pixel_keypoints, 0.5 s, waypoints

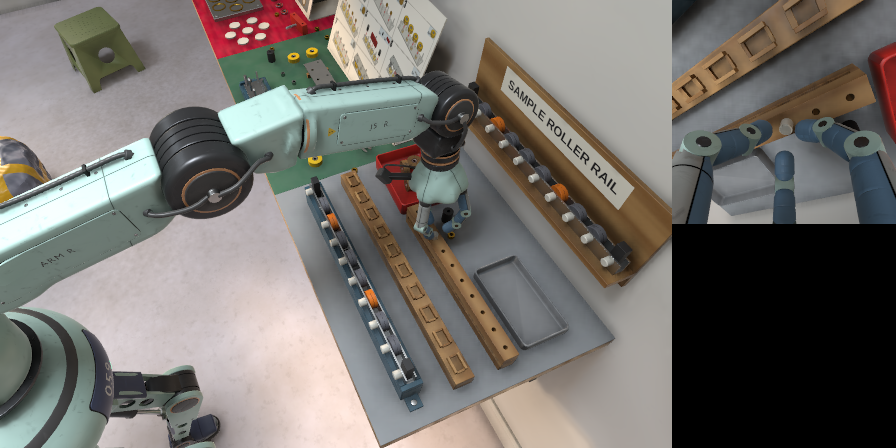R 180 3 843, 11 69 71, 63 -60 49, 24, tips 0 -20 147, 18 10 146, -17 10 147. Base. Camera 778, -5 -58 -81

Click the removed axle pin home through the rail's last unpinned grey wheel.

R599433514591517514602497511t500501500i499500500m500500500 B500500500
